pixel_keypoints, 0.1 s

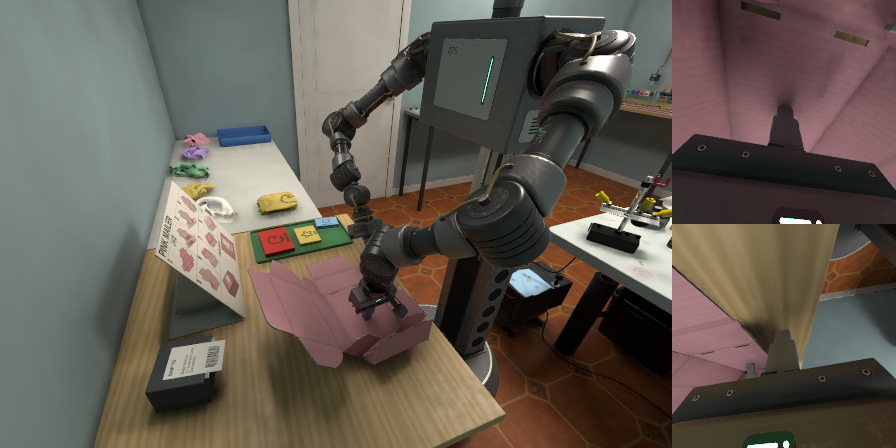R 122 108 1019, 25 97 0, 90 -23 37, 0. L 84 248 835, -9 73 68, -90 24 -37, 0. Base. Camera 667, 0 -85 -53

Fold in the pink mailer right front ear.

R526497502533550501538548501 L537598505526639504533635504 B500500500
